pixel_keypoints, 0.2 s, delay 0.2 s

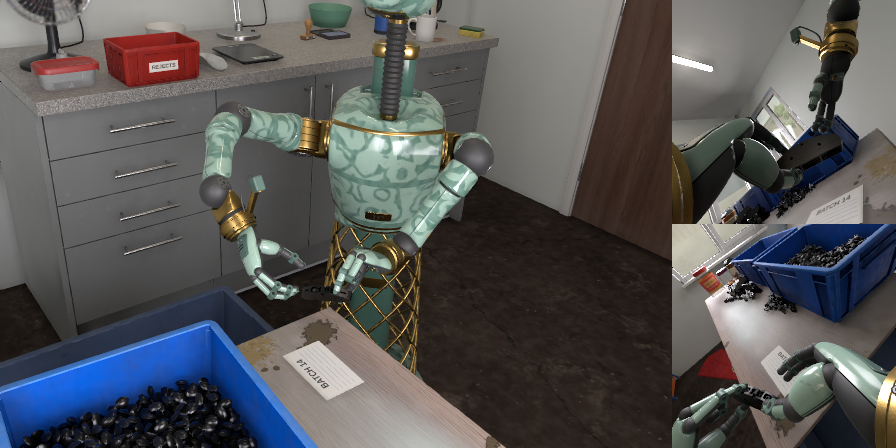R -69 89 1090, 88 41 25, -22 81 -55, 36, tips 13 15 104, 18 64 105, 4 64 105. L 7 118 1105, -54 75 -37, 20 54 82, 11, tips 13 -23 104, 13 -55 105, 5 -37 53. Camera 1474, 6 -88 -47

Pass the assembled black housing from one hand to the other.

R379513487450534489440580486t500498500i500501500m500503500 L508515530470594540465587549t501486497i502514496m500500500
